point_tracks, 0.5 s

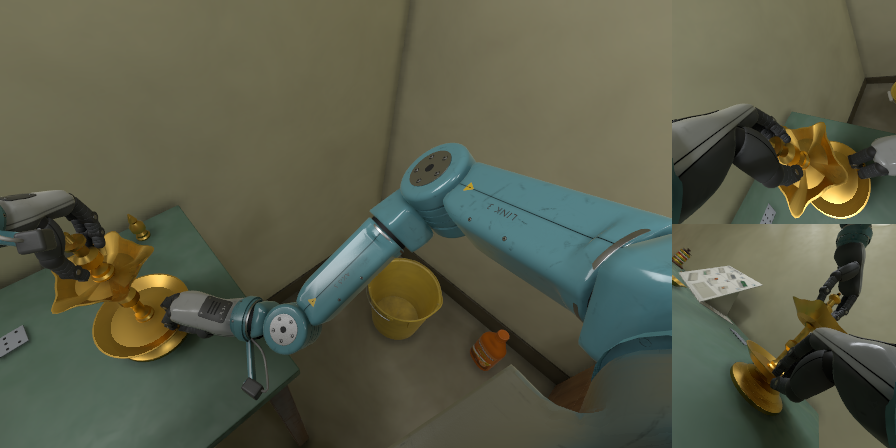R -265 166 535, -65 36 67, -72 -58 -38, 0, tips 16 37 123, 21 50 124, 4 51 124. L -335 43 428, 0 66 75, 21 73 -65, 38, tips 15 -20 124, 21 -73 125, 4 -73 125. Base. Head -28 49. Camera 573, 0 -66 -75
0: (203.9, 309.0, 0.455)
1: (182.4, 324.8, 0.539)
2: (171.6, 319.3, 0.531)
3: (0.016, 0.037, 0.123)
4: (0.021, 0.050, 0.124)
5: (0.004, 0.051, 0.124)
10: (19.7, 188.8, 0.338)
11: (79.3, 273.1, 0.409)
12: (92.1, 238.6, 0.447)
13: (0.015, -0.020, 0.124)
14: (0.021, -0.073, 0.125)
15: (0.004, -0.073, 0.125)
base: (0.000, 0.000, 0.000)
head: (-0.483, 0.851)

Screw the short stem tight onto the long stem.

0: (203.7, 308.6, 0.455)
1: (182.3, 324.7, 0.539)
2: (171.5, 319.1, 0.531)
3: (0.020, 0.062, 0.112)
4: (0.019, 0.034, 0.116)
5: (0.004, 0.043, 0.121)
10: (15.6, 188.3, 0.337)
11: (101.3, 259.5, 0.422)
12: (66.5, 249.1, 0.433)
